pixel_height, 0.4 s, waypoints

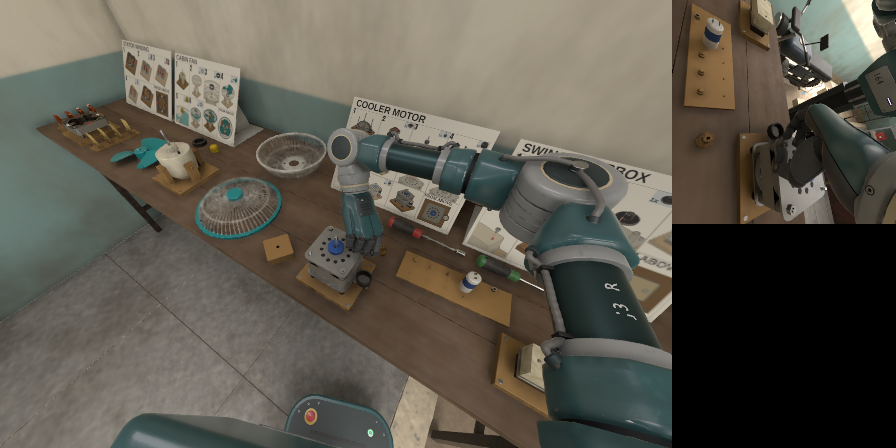R 56 449 313, -14 99 -4, 40 2 -92, 6, tips 17 31 106, 18 62 107, 6 43 74, -10 40 66, -22 39 59. Base. Camera 563, 0 76 65, 100 0 0

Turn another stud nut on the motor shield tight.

R359245115501500499496t500505500i500496500m500500501r500500500l500500500 B500500500
